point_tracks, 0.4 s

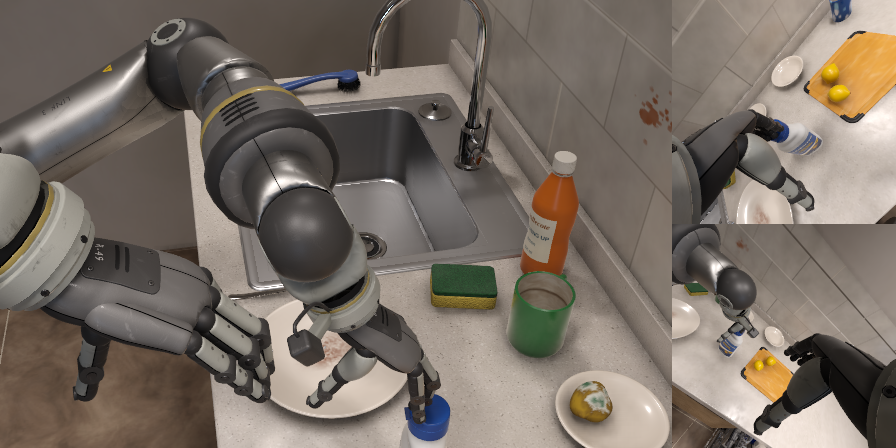R -99 90 471, -1 79 62, 98 -12 16, 81, tips 13 -10 103, 18 89 104, 3 90 105, -11 90 102, -24 88 86. L 30 167 728, -24 77 59, -97 -15 -19, 81, tips 13 10 103, 18 -89 104, 3 -87 104, -11 -90 102, -24 -88 86. Camera 1724, 1 -79 -62
0: (141.0, 213.5, 0.397)
1: (83.3, 385.3, 0.463)
2: (253.8, 360.5, 0.479)
3: (0.013, -0.010, 0.103)
4: (0.018, 0.089, 0.104)
5: (0.003, 0.090, 0.105)
6: (-0.011, 0.090, 0.102)
7: (-0.024, 0.088, 0.086)
10: (404.8, 311.8, 0.657)
11: (314.4, 397.8, 0.718)
12: (419.2, 409.5, 0.737)
13: (0.013, 0.010, 0.103)
14: (0.018, -0.089, 0.104)
15: (0.003, -0.087, 0.104)
16: (-0.011, -0.090, 0.102)
17: (-0.024, -0.088, 0.086)

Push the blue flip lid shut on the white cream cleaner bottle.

0: (142.4, 213.2, 0.397)
1: (84.5, 385.2, 0.463)
2: (255.0, 360.3, 0.479)
10: (406.4, 310.0, 0.656)
11: (313.0, 394.9, 0.715)
12: (417.3, 408.4, 0.736)
15: (0.003, -0.092, 0.105)
